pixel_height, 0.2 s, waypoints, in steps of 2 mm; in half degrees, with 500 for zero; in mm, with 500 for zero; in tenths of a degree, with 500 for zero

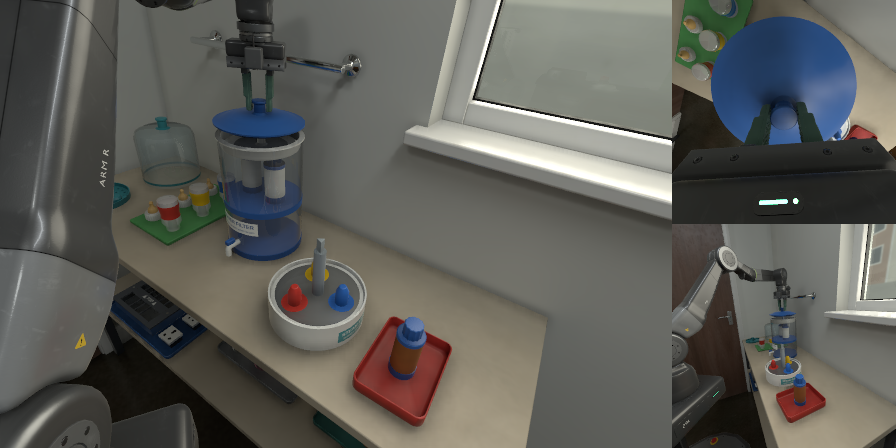R -149 200 740, 0 100 0, 100 0 3, 31. Base. Camera 1297, 4 55 83, 100 -8 0

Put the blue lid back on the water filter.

R259107545500500500470 B500500500
